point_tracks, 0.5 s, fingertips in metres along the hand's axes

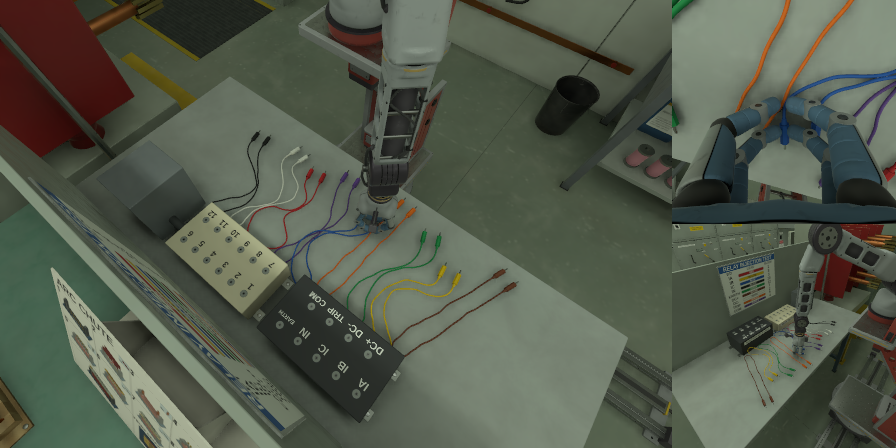R 100 -2 917, -1 46 89, -98 -19 9, 5, tips 18 -11 145, 18 10 144, -18 11 144, -18 -11 144. Base. Camera 830, 1 -45 -89
0: (377.5, 199.2, 0.810)
1: (376.7, 223.2, 0.916)
2: (367.5, 221.4, 0.918)
3 thumb: (0.018, -0.011, 0.145)
4 index: (0.018, 0.010, 0.144)
5 middle: (-0.018, 0.011, 0.144)
6 ring: (-0.018, -0.011, 0.144)
base: (0.000, 0.000, 0.000)

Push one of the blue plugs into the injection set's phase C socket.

0: (377.0, 201.7, 0.821)
1: (379.7, 225.8, 0.926)
2: (363.8, 222.8, 0.930)
3 thumb: (0.018, -0.020, 0.148)
4 index: (0.018, 0.021, 0.148)
5 middle: (-0.018, 0.021, 0.148)
6 ring: (-0.018, -0.022, 0.148)
